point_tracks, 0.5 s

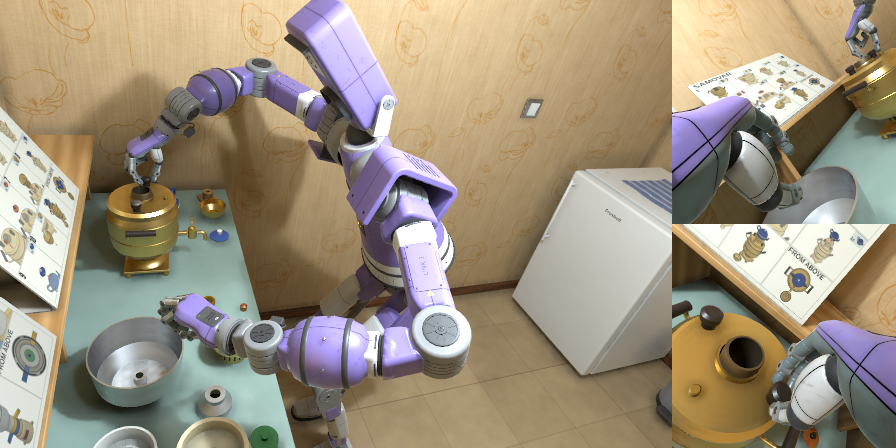R -504 -121 1223, -16 81 56, -89 13 -44, 17, tips 13 30 124, 24 62 125, 6 61 125, -10 42 57. L -307 194 897, -69 39 61, 58 80 14, 34, tips 15 -23 124, 24 -71 125, 6 -71 125, -10 -40 66. Base. Camera 909, 16 -81 -56
0: (141.4, 135.7, 1.156)
1: (152.3, 176.7, 1.231)
2: (137.4, 177.9, 1.215)
3: (0.013, 0.030, 0.124)
4: (0.024, 0.062, 0.125)
5: (0.006, 0.061, 0.125)
6: (-0.010, 0.042, 0.057)
10: (209.4, 305.6, 0.825)
11: (185.3, 333.6, 0.901)
12: (168.1, 312.3, 0.893)
13: (0.015, -0.023, 0.124)
14: (0.024, -0.071, 0.125)
15: (0.006, -0.071, 0.125)
16: (-0.010, -0.040, 0.066)
base: (0.000, 0.000, 0.000)

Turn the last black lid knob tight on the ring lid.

0: (140.3, 135.7, 1.155)
1: (146.4, 179.0, 1.218)
2: (141.1, 175.8, 1.226)
3: (0.016, 0.045, 0.120)
4: (0.023, 0.056, 0.123)
5: (0.005, 0.055, 0.122)
6: (-0.010, 0.042, 0.056)
10: (209.3, 305.8, 0.824)
11: (185.2, 333.8, 0.901)
12: (168.0, 312.5, 0.893)
15: (0.007, -0.072, 0.125)
